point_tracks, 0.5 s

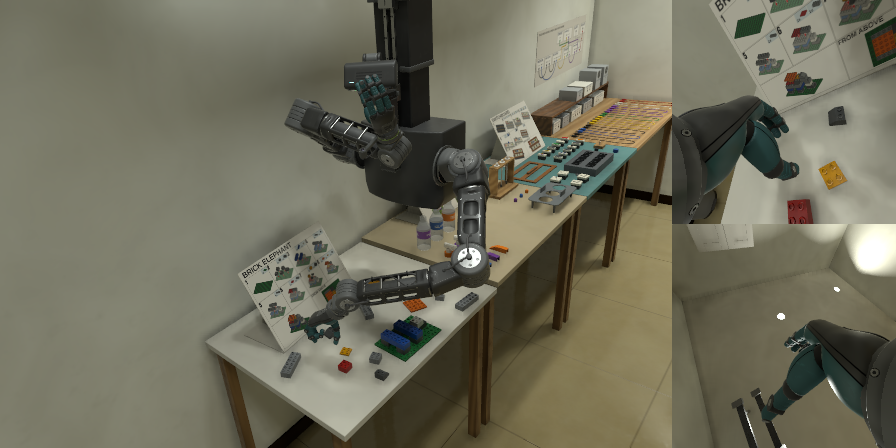R 63 -339 1251, -47 -86 -21, 7 19 -98, 96, tips 15 -12 123, 21 106 124, 4 106 125, -13 107 122. L -33 361 1605, 12 88 45, 92 8 -39, 52, tips 15 -13 124, 23 -81 126, 6 -80 125, -10 -40 66. Base. Camera 1862, -11 -89 -44
0: (383.0, 128.6, 1.275)
1: (358.0, 86.2, 1.307)
2: (363.9, 82.9, 1.194)
3: (0.015, -0.012, 0.123)
4: (0.021, 0.106, 0.124)
5: (0.004, 0.106, 0.125)
6: (-0.013, 0.107, 0.122)
10: (319.6, 307.1, 1.551)
11: (335.1, 340.0, 1.591)
12: (314.2, 336.1, 1.620)
13: (0.015, -0.013, 0.124)
14: (0.023, -0.081, 0.126)
15: (0.006, -0.080, 0.125)
16: (-0.010, -0.040, 0.066)
base: (0.000, 0.000, 0.000)

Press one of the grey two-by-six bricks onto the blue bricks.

0: (382.9, 128.6, 1.275)
1: (358.0, 86.2, 1.307)
2: (363.9, 82.9, 1.194)
10: (286.2, 319.0, 1.532)
11: (303.1, 351.4, 1.575)
12: (281.4, 348.9, 1.597)
